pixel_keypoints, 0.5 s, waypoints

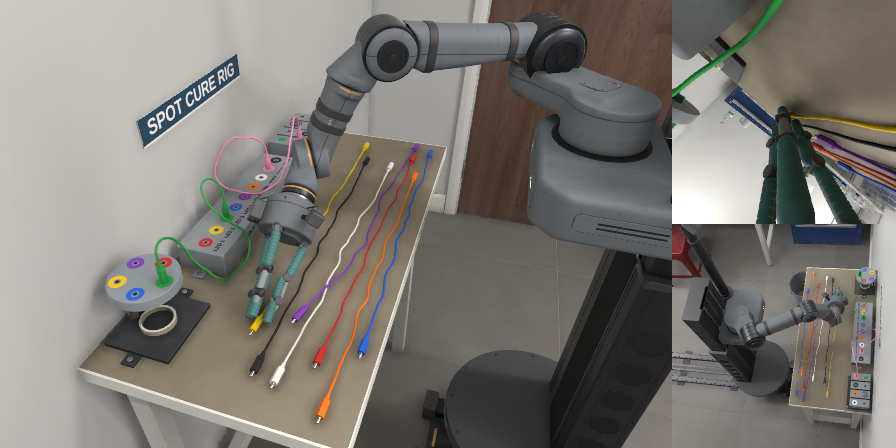R -128 145 817, -28 90 -34, 17 40 90, 22. Base. Camera 632, -1 -80 -61

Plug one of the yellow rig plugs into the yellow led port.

R446535504419630510426637500 B499500500
